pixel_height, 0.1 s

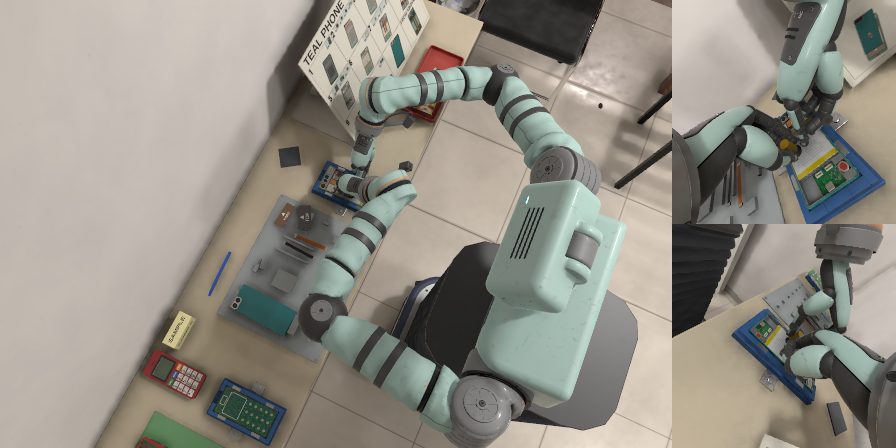R 58 1233 515, 0 100 0, -45 0 -90, 0, tips 27 68 76, 18 89 104, 4 33 53. L 34 1221 450, 3 100 6, 91 0 -41, 4, tips 11 -31 104, 21 -48 106, 5 -47 105. Base. Camera 1257, 0 96 29, 100 0 0

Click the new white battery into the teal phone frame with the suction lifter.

R361169014501500500500t500500500i500500500m500500500 L351192036500500500496t503486496i497508497m500505498 B500500500
